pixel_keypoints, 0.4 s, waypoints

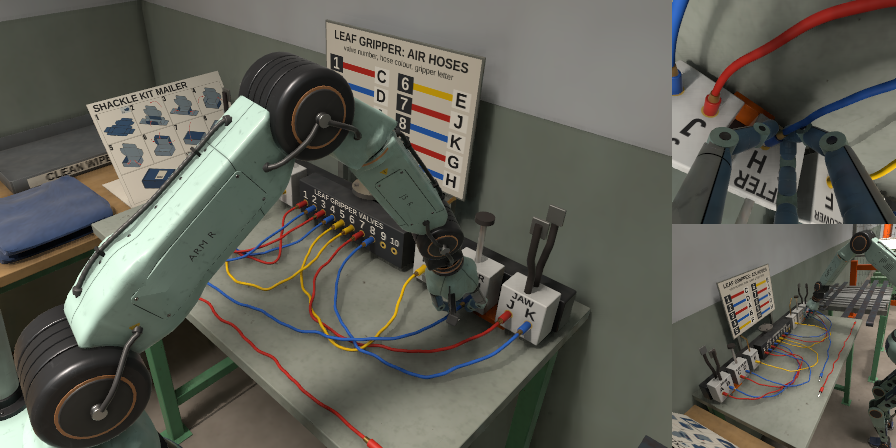R 239 151 1052, 33 57 75, -78 -28 56, 4, tips 0 -15 146, 5 4 144, -4 8 143. Base. Camera 752, 0 -84 -54

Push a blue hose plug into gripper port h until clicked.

R614564502638618496613605510t500531480i471482471m526479473 B500500500
